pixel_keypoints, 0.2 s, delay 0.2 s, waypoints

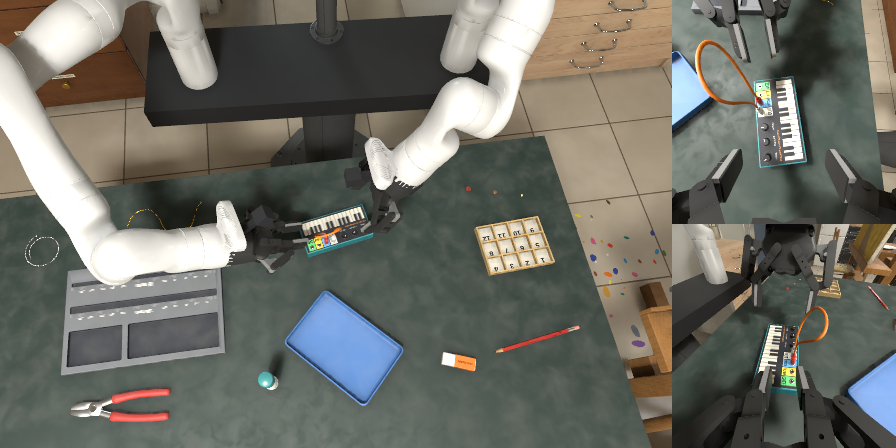R -81 22 911, 78 -9 62, 40 83 -38, 27. L 51 -34 935, -47 43 77, -19 -90 38, 85. Camera 1744, 1 -37 -93

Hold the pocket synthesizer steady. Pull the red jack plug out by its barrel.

R401538524458511512465545513 L555434518512448510529518515
